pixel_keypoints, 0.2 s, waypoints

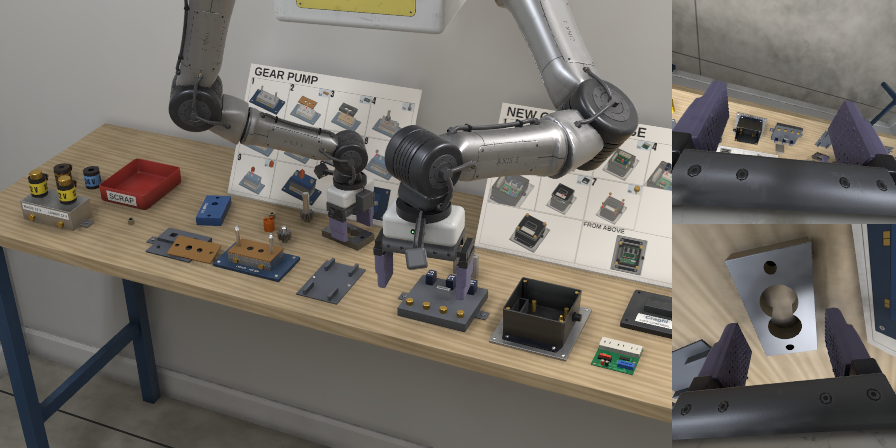R 34 5 2298, 5 86 50, 66 -40 63, 70. L 115 72 1429, 4 86 51, -94 -14 31, 94. Base. Camera 1206, -4 -86 -51

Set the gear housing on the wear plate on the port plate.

R513430502501518502529491502 B500500500
